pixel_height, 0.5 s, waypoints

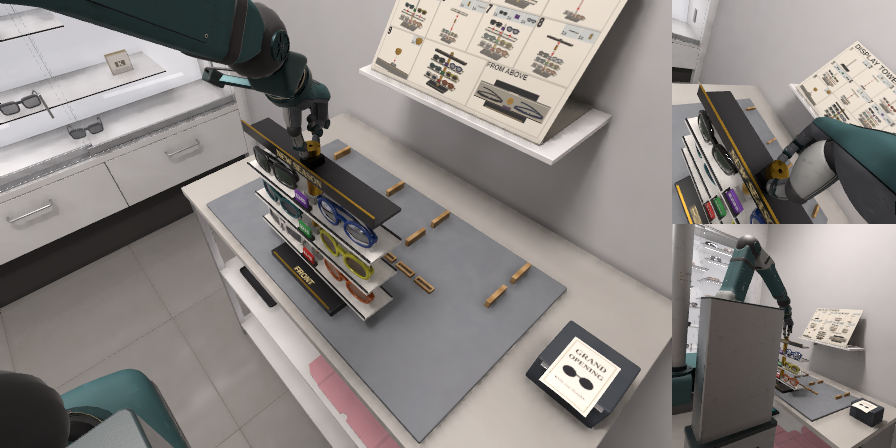R -55 369 549, -1 100 1, 49 0 87, 14, tips 13 26 124, 16 65 126, 6 43 67. Base. Camera 712, -2 71 70, 100 3 0

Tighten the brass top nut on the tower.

R311144342549583551487t504512497i501489497m500501496 B500500500
